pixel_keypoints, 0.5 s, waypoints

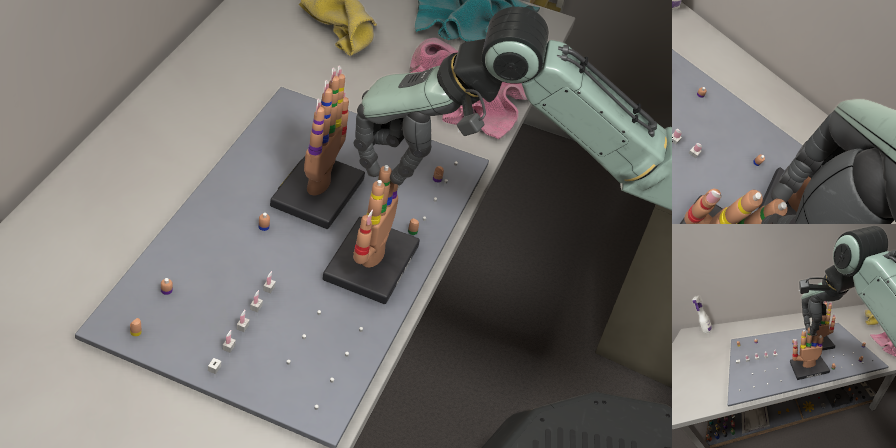R 65 -74 1477, -11 72 68, -91 -35 22, 5, tips 19 38 148, 22 70 150, 8 54 76, -13 51 67. Base. Camera 1154, 10 -72 -69

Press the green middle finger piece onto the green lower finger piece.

R561309501559423501537411502t500496500i500506500m500499501r500499501 B500500500
